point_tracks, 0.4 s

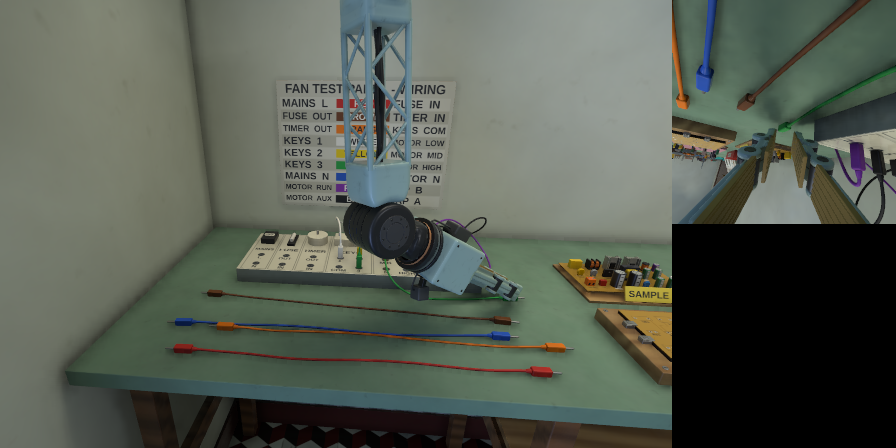R 333 123 724, 79 35 50, -39 -34 86, 27. Base. Camera 416, 1 -93 -36
0: (464.8, 266.9, 0.665)
1: (511.2, 290.2, 0.704)
2: (492.8, 278.9, 0.744)
base: (0.000, 0.000, 0.000)

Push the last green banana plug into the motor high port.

0: (468.2, 273.9, 0.672)
1: (513.7, 296.2, 0.712)
2: (495.2, 284.7, 0.752)
